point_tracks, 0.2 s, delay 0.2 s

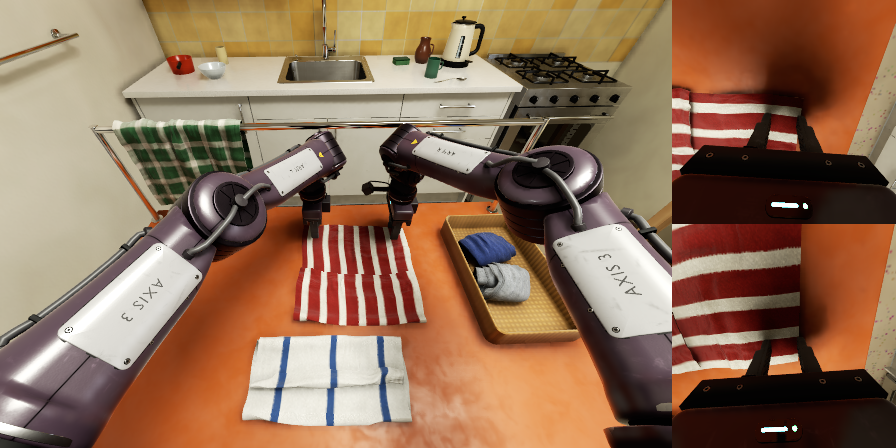R 164 16 754, 0 69 72, 0 -72 69, 36. L -59 13 756, 1 69 72, 0 -72 69, 36. Base. Head 0 46. Camera 1412, 0 -69 -72
0: (399.7, 196.8, 0.668)
1: (393.6, 236.1, 0.734)
2: (390.6, 221.7, 0.774)
10: (311.6, 195.5, 0.670)
11: (315.0, 220.4, 0.776)
12: (313.9, 234.7, 0.737)
base: (0.000, 0.000, 0.000)
head: (0.000, 0.800)

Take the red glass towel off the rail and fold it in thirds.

0: (399.0, 198.8, 0.671)
1: (392.9, 236.9, 0.741)
2: (390.2, 224.0, 0.775)
10: (311.7, 197.6, 0.674)
11: (314.7, 222.7, 0.778)
12: (313.7, 236.0, 0.742)
